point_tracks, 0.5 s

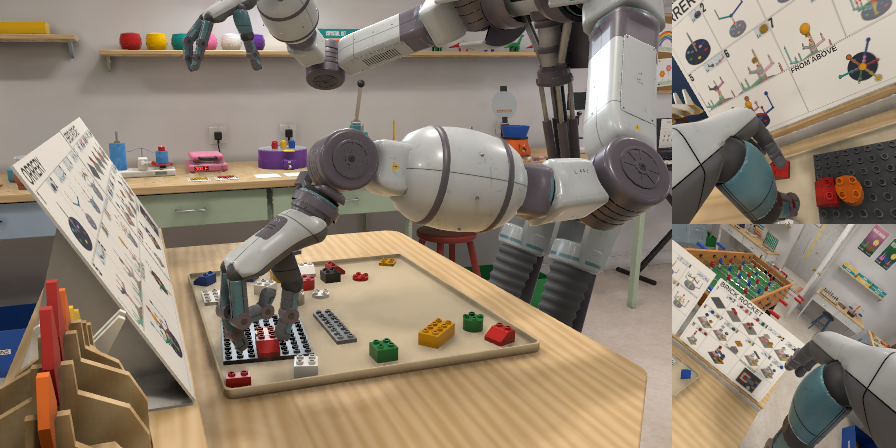R -247 -360 1434, 1 97 22, -90 10 -42, 119, tips 21 -14 152, 30 130 154, 6 130 155. L -99 145 855, 1 97 23, 84 -13 53, 23, tips 21 -28 153, 22 -88 155, 9 -55 90. Camera 390, -1 -98 -22
0: (222.2, 5.7, 1.407)
1: (254.3, 62.1, 1.463)
2: (193.7, 61.9, 1.405)
3: (0.021, -0.014, 0.152)
4: (0.030, 0.130, 0.154)
5: (0.006, 0.130, 0.155)
10: (257.6, 244.6, 0.828)
11: (275.3, 327.9, 0.867)
12: (246.2, 335.1, 0.844)
13: (0.021, -0.028, 0.153)
14: (0.022, -0.088, 0.155)
15: (0.009, -0.055, 0.090)

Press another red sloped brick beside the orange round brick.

0: (222.1, 5.8, 1.408)
1: (254.2, 62.3, 1.463)
2: (193.7, 62.1, 1.405)
10: (254.3, 251.9, 0.805)
11: (271.0, 336.8, 0.846)
12: (243.8, 346.2, 0.816)
13: (0.022, -0.028, 0.153)
15: (0.009, -0.055, 0.093)
